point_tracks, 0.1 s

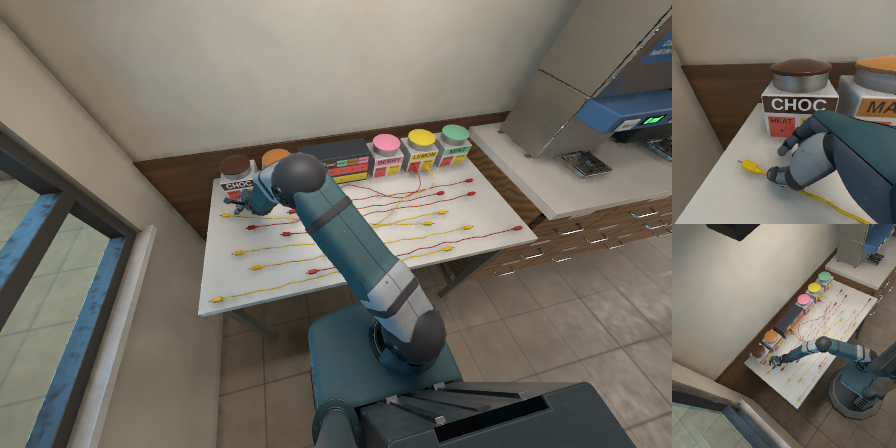R -389 -62 883, -67 47 57, -4 -79 61, 11, tips 15 28 125, 16 66 126, 6 44 74. Base. Head -12 55. Camera 733, 0 -57 -82
0: (250.3, 190.5, 0.815)
1: (235.5, 210.3, 0.874)
2: (237.4, 204.4, 0.893)
3: (0.015, 0.028, 0.125)
4: (0.016, 0.066, 0.126)
5: (0.006, 0.044, 0.074)
base: (0.000, 0.000, 0.000)
head: (-0.211, 0.959)

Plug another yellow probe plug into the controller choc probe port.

0: (247.4, 190.9, 0.816)
1: (232.9, 210.9, 0.875)
2: (234.6, 204.9, 0.894)
3: (0.015, 0.029, 0.125)
4: (0.016, 0.065, 0.126)
head: (-0.208, 0.957)
